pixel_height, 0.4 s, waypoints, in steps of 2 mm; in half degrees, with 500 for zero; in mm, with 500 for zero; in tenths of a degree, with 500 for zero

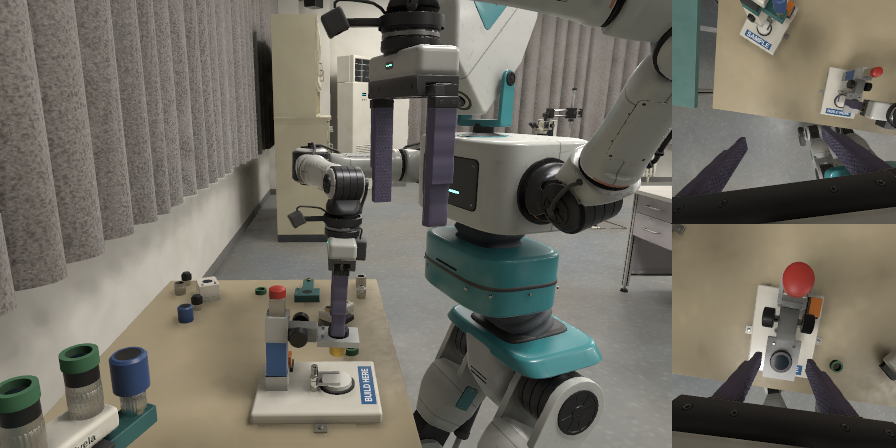R 1 384 819, -5 100 0, -3 0 100, 76. L 81 105 539, 0 100 0, -31 0 95, 128. Base. Camera 1284, 0 24 97, 100 0 0

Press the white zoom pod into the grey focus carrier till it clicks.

R310282473502468490500 L404201590 B500500500
